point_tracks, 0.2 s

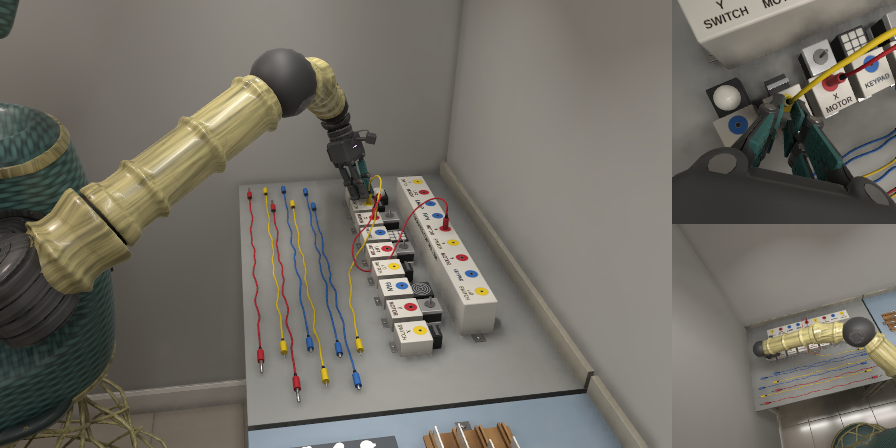R 64 -84 1611, 33 90 29, -52 43 -73, 12. Base. Camera 810, 1 -86 -51
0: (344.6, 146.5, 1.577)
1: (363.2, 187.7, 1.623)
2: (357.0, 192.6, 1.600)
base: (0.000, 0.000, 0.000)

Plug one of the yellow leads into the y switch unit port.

0: (344.7, 146.2, 1.576)
1: (364.3, 186.5, 1.627)
2: (355.9, 193.3, 1.595)
